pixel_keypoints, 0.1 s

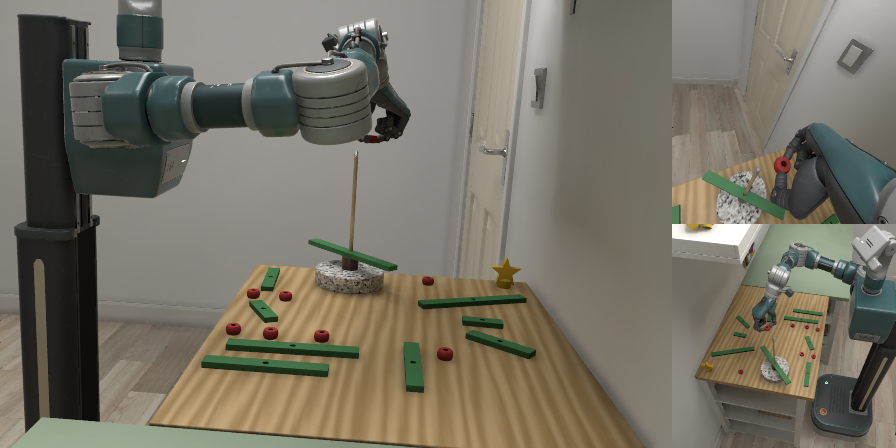R 70 -153 1319, -22 89 39, 76 -10 64, 9, tips 18 30 107, 18 62 108, 6 44 68, -10 41 60, -21 40 55. Base. Camera 409, 5 -98 -21

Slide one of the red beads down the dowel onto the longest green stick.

R546293503528383505535383502t500501499i501497498m500500500r500500500l500500500 B500500500
